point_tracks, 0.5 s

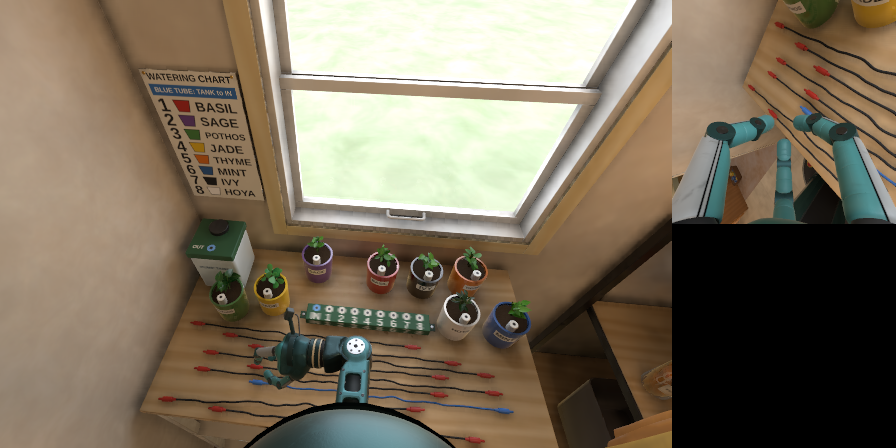R -167 338 788, -69 42 59, 72 52 47, 27, tips 0 -22 152, 19 11 153, -19 11 153. Base. Head 6 48. Camera 974, 0 -66 -75
0: (296.9, 353.6, 0.718)
1: (258.1, 359.4, 0.777)
2: (273.9, 365.7, 0.800)
3: (0.000, -0.022, 0.152)
4: (0.019, 0.011, 0.153)
5: (-0.019, 0.011, 0.153)
base: (0.000, 0.000, 0.000)
head: (0.113, 0.845)

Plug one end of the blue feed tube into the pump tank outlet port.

0: (298.9, 362.0, 0.757)
1: (261.8, 366.9, 0.817)
2: (276.9, 372.6, 0.839)
3: (0.000, -0.023, 0.153)
